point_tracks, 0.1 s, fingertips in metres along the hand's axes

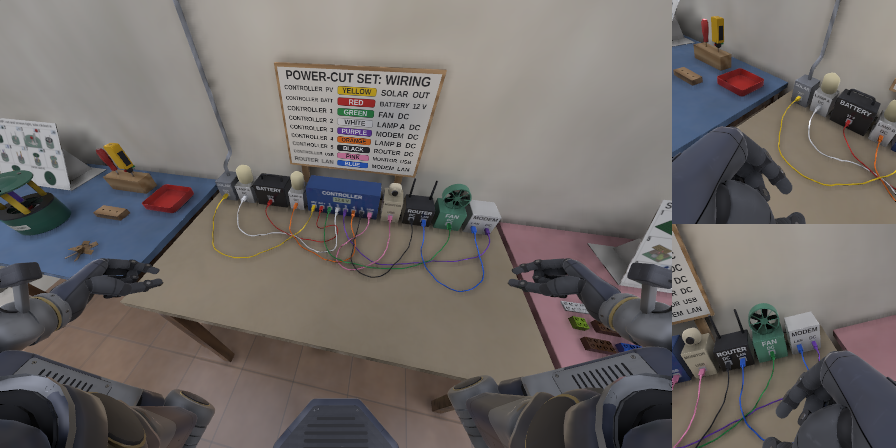R 381 110 468, -56 17 81, 63 -56 54, 9, tips 15 29 125, 15 64 125, 7 43 74, -10 41 66, -21 39 60. L -382 110 467, 56 16 81, 63 55 -55, 9, tips 15 -30 125, 15 -64 125, 7 -43 74, -10 -40 66, -21 -39 60. Base. Head 0 46. Camera 671, 0 -70 -72
0: (606.0, 277.5, 0.370)
1: (516.1, 280.5, 0.460)
2: (518.7, 270.9, 0.476)
3 thumb: (0.015, 0.029, 0.125)
4 index: (0.015, 0.064, 0.125)
5 middle: (0.007, 0.043, 0.074)
6 ring: (-0.010, 0.041, 0.066)
7 little: (-0.021, 0.039, 0.060)
10: (62.6, 277.5, 0.370)
11: (152.9, 280.4, 0.459)
12: (150.4, 271.0, 0.475)
13 thumb: (0.015, -0.030, 0.125)
14 index: (0.015, -0.064, 0.125)
15 middle: (0.007, -0.043, 0.074)
16 ring: (-0.010, -0.040, 0.066)
17 little: (-0.021, -0.039, 0.060)
base: (0.000, 0.000, 0.000)
head: (-0.001, 0.799)

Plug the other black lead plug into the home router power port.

done
